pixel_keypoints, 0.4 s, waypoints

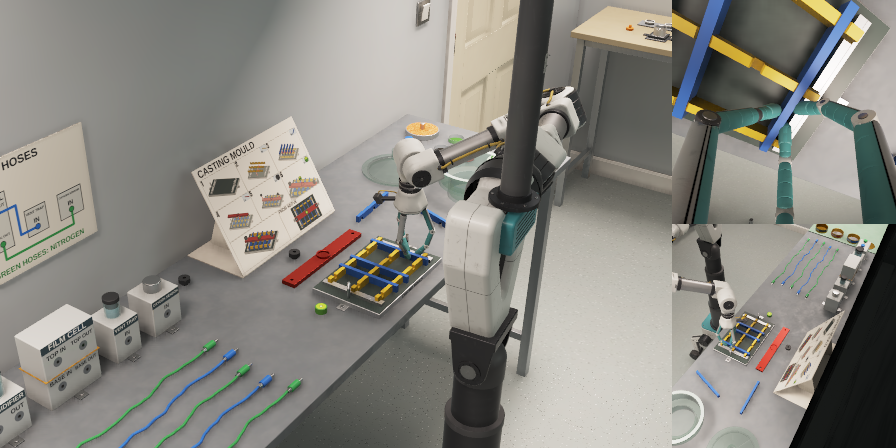R 195 75 2369, 4 82 58, 57 -49 66, 16, tips 0 -10 201, 14 10 201, -13 9 201. Base. Camera 1298, 0 -86 -51

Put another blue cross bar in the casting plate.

R575467496569531493579519497t500492499i506502499m494503499 B500500500
